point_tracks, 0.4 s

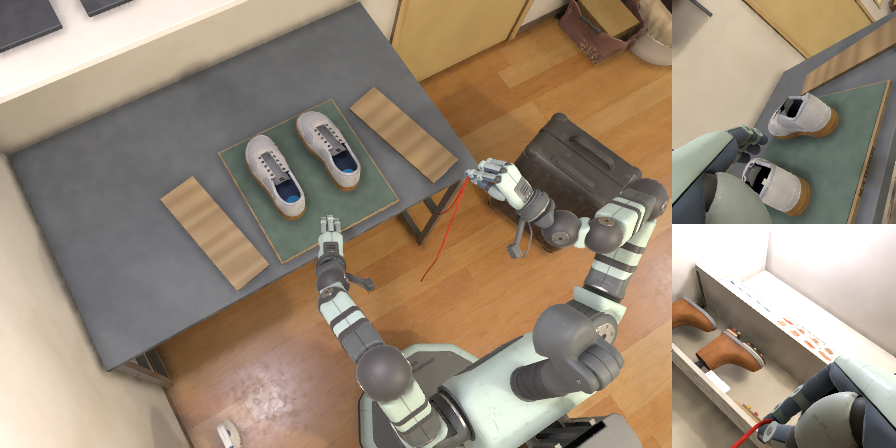R 253 -97 1090, -78 -37 50, -27 -53 -80, 0, tips 13 33 104, 14 41 105, 5 37 56, -9 35 49. L -7 61 1385, -7 17 98, 1 98 -17, 81, tips 13 31 89, 17 -110 90, 4 -111 91, -10 -111 88. Base. Camera 2260, 6 -35 -94
0: (529.3, 193.1, 1.030)
1: (469.3, 174.7, 1.098)
2: (468.4, 168.3, 1.082)
3: (0.013, 0.033, 0.104)
4: (0.014, 0.041, 0.105)
5: (0.005, 0.037, 0.056)
6: (-0.009, 0.035, 0.049)
10: (335.6, 241.1, 1.268)
11: (332.3, 269.1, 1.377)
12: (331.9, 227.6, 1.394)
13: (0.013, 0.031, 0.089)
14: (0.017, -0.110, 0.090)
15: (0.004, -0.111, 0.091)
16: (-0.010, -0.111, 0.088)
base: (0.000, 0.000, 0.000)

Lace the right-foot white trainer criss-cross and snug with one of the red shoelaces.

0: (532.7, 192.7, 1.000)
1: (470.5, 171.7, 1.064)
2: (470.1, 165.2, 1.047)
3: (0.013, 0.039, 0.102)
4: (0.015, 0.035, 0.103)
10: (335.6, 241.1, 1.268)
11: (332.3, 269.2, 1.377)
12: (331.9, 227.7, 1.394)
15: (0.003, -0.111, 0.091)
